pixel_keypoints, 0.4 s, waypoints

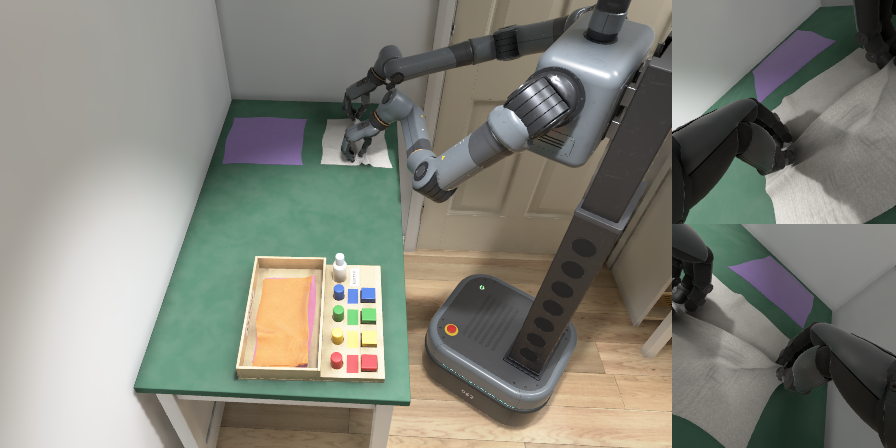R 71 -365 1760, 2 70 72, -100 0 2, 0, tips 18 46 120, 25 60 124, 6 61 124, -13 56 121. L 66 -224 1653, -1 70 72, 100 1 1, 11, tips 17 -35 123, 25 -62 124, 6 -62 124, -14 -61 121. Base. Camera 1051, 0 -69 -72

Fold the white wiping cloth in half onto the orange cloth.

R520290501523337500517337500t503522488i499484494m500490496r500501500 L521348502523395502517395502t501484495i499509497m500505499r500504500 B500500500
